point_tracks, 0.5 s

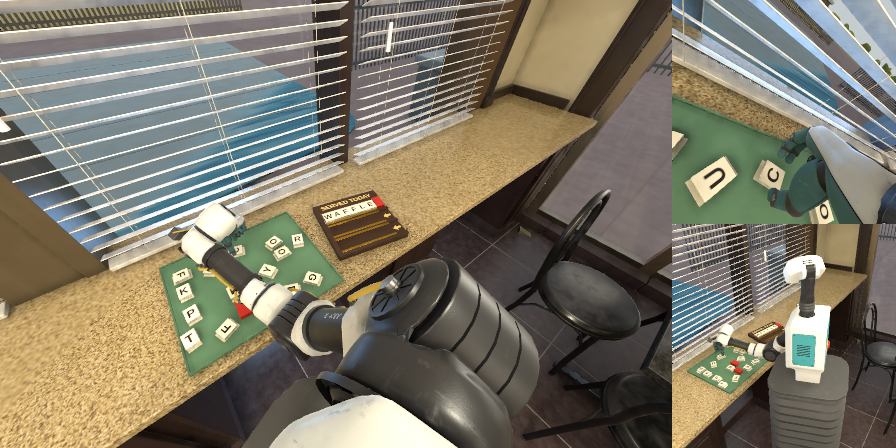R -322 64 805, 1 70 71, -33 -67 67, 43, tips 15 18 125, 24 76 125, 6 75 125, -10 41 66, -21 39 59. Base. Head -56 46. Camera 677, 0 -69 -72
0: (219.0, 215.8, 0.720)
1: (232.2, 251.1, 0.784)
2: (230.9, 236.5, 0.826)
3: (0.015, 0.018, 0.125)
4: (0.024, 0.076, 0.125)
5: (0.006, 0.075, 0.125)
6: (-0.010, 0.041, 0.066)
7: (-0.021, 0.039, 0.059)
base: (0.000, 0.000, 0.000)
head: (-0.978, 0.800)

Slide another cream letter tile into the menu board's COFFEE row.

0: (223.1, 222.2, 0.741)
1: (235.6, 255.7, 0.807)
2: (234.1, 241.1, 0.848)
4: (0.023, 0.076, 0.126)
5: (0.006, 0.076, 0.125)
7: (-0.021, 0.040, 0.059)
head: (-0.975, 0.800)
